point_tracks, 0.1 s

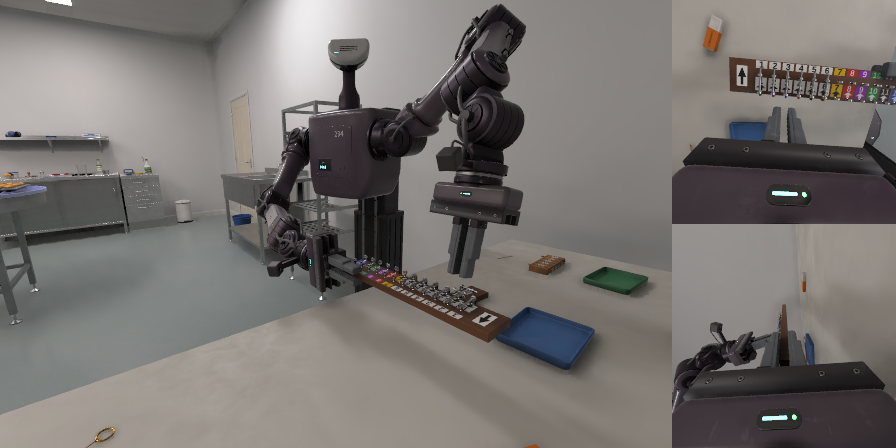R 31 90 545, 58 17 -80, 6 97 25, 12. L 183 64 453, -15 98 10, -58 -17 80, 9. Camera 295, -2 -97 -23
0: (316.2, 256.5, 0.640)
1: (352.0, 265.5, 0.541)
2: (352.8, 282.0, 0.549)
10: (475.8, 185.2, 0.440)
11: (451.2, 264.0, 0.464)
12: (468.9, 269.5, 0.441)

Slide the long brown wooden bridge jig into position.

0: (316.1, 256.7, 0.641)
1: (352.0, 268.4, 0.542)
2: (352.6, 278.9, 0.547)
10: (475.8, 185.1, 0.441)
11: (451.1, 263.8, 0.465)
12: (469.2, 269.5, 0.441)
